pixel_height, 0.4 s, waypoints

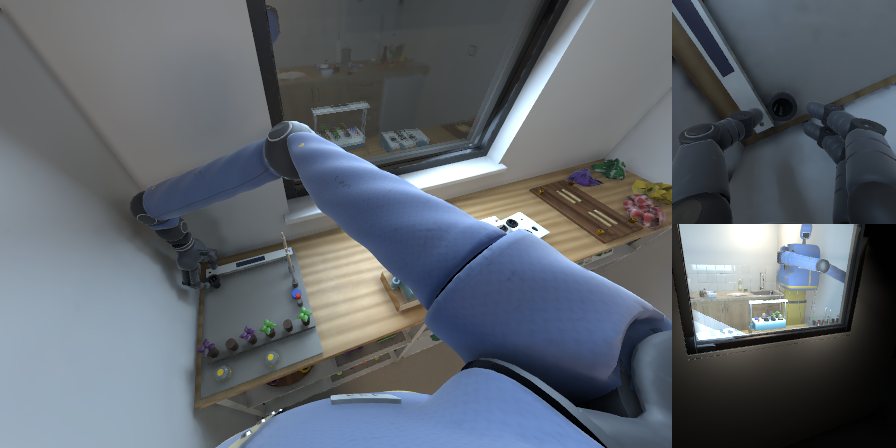R -485 783 458, 0 100 0, -19 0 -98, 54, tips 0 -39 176, 15 38 178, -15 38 178. Base. Camera 885, 0 74 68, 100 0 0

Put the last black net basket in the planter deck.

R207273100500500500499t500500500i500500500m500500500 B500500500
